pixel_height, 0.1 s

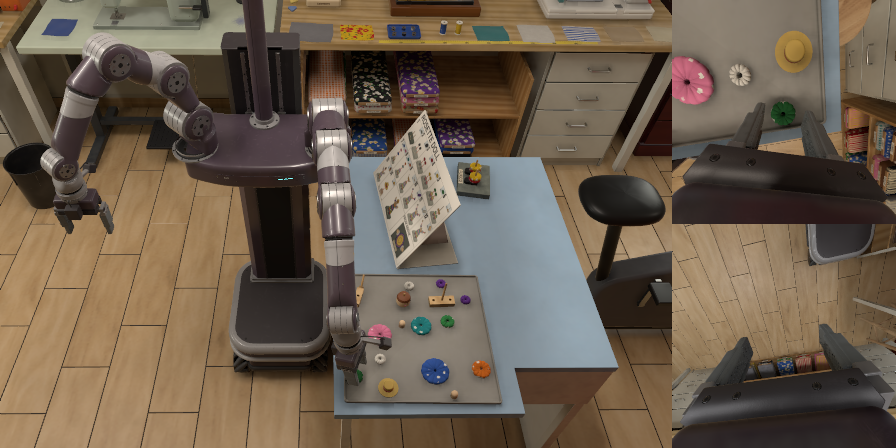R -627 1126 976, 0 100 0, 100 0 1, 94. L 73 1328 678, 18 98 -6, -34 0 -94, 52. Base. Camera 1374, 1 75 66, 100 -1 0

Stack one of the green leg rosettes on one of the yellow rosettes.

R089226248 L356372031500499500499 B500500500
